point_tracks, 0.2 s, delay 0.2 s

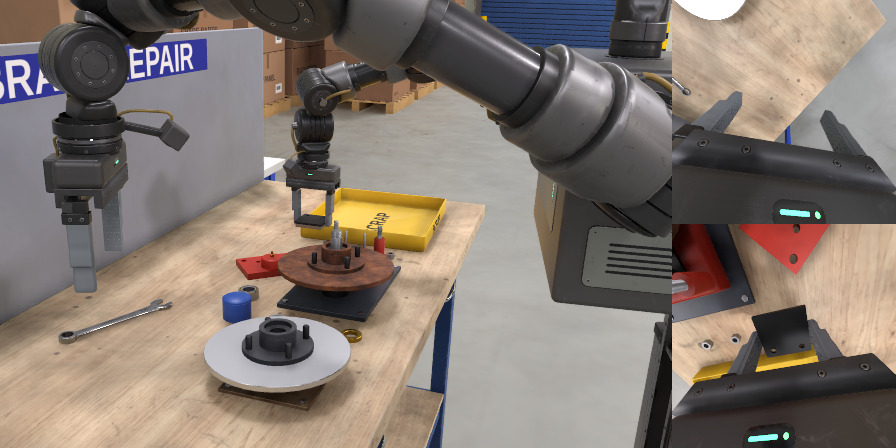R -51 -12 1539, -2 95 30, -95 -11 30, 63. L -254 37 748, -3 95 31, 7 31 -95, 110. Base. Camera 544, 3 -95 -31
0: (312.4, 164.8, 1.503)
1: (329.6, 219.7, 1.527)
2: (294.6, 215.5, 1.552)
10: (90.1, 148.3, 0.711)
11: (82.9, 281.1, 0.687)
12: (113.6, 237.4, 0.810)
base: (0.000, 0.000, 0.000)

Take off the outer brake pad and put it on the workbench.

0: (309.3, 190.4, 1.532)
1: (323.8, 243.6, 1.558)
2: (293.6, 239.5, 1.580)
10: (90.1, 148.4, 0.710)
11: (83.0, 281.4, 0.686)
12: (113.7, 237.5, 0.809)
